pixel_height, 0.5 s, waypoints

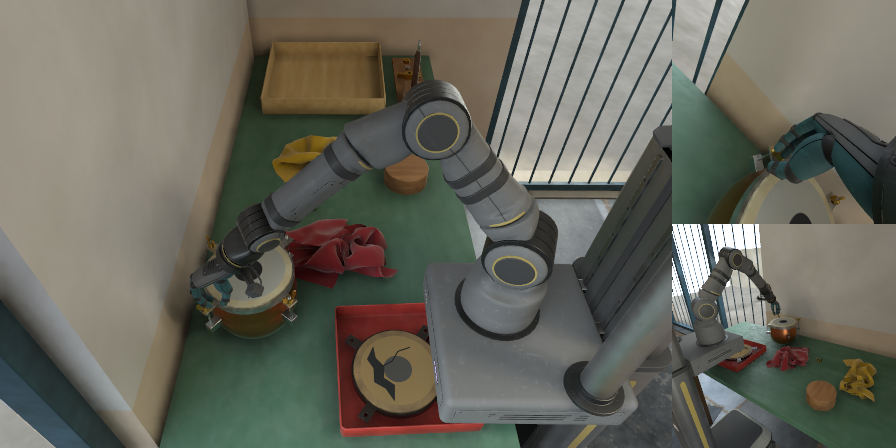R -225 769 532, 1 100 2, -100 1 1, 13, tips 12 26 105, 18 52 105, 4 53 105. Base. Camera 945, 0 73 69, 100 0 0

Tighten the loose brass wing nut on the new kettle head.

R210297180517362513499t500500500m500500500 B500500500
